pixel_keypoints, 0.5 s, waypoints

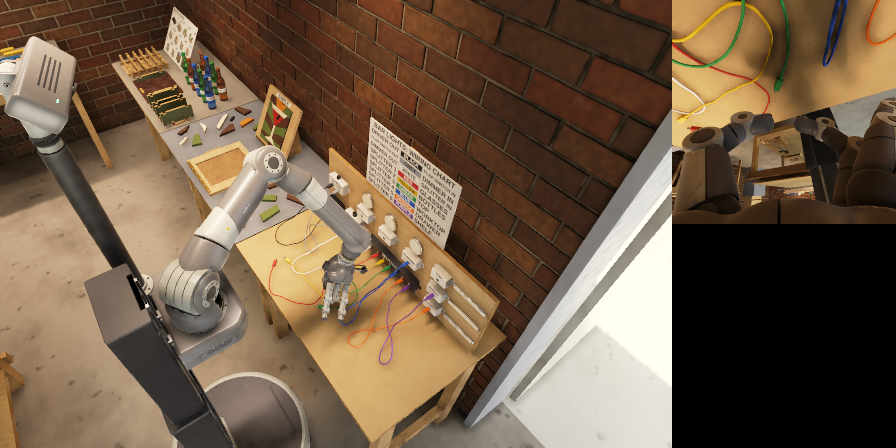R -35 250 1576, -38 73 57, 17 66 -73, 24, tips 0 -24 158, 30 122 159, 0 23 160, -30 122 160. Base. Camera 2280, 0 -67 -74

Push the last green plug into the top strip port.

R503589522489606528487623523t500500500i500504497m500500500r500504496 B500500500
